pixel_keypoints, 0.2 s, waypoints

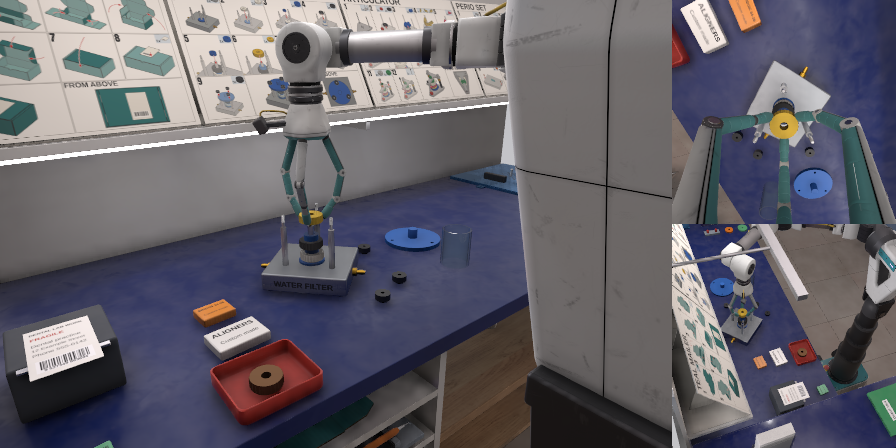R -48 -18 850, 2 94 35, 18 -34 92, 38, tips 0 -25 199, 22 12 199, -22 13 199. Base. Camera 408, -2 -94 -35

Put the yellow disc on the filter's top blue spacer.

R471391500471492509476480493t500511497i485490495m517492495 B500500500
